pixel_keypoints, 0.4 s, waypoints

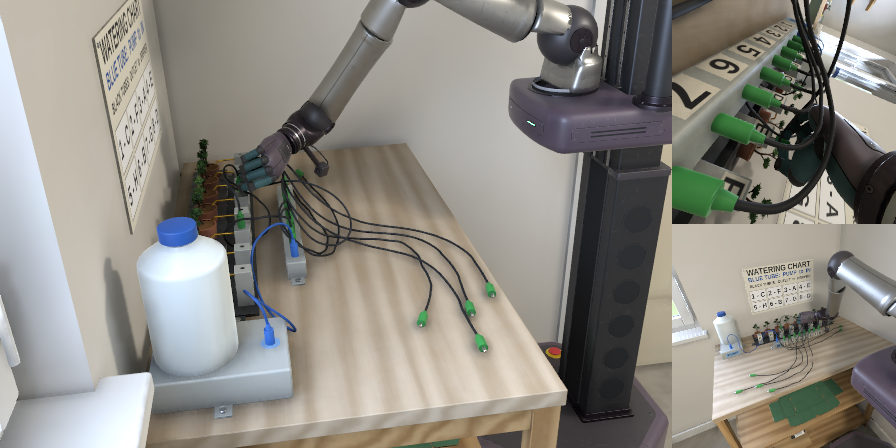R -202 -78 1402, -91 42 3, 17 42 -89, 2, tips 17 35 106, 18 57 108, 7 46 62, -10 43 56, -22 42 51. Base. Camera 1493, -5 -90 -44

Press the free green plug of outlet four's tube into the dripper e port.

R453408504399443503399447507t504525483i506476481m500500500r500500500l500500500 B500500500
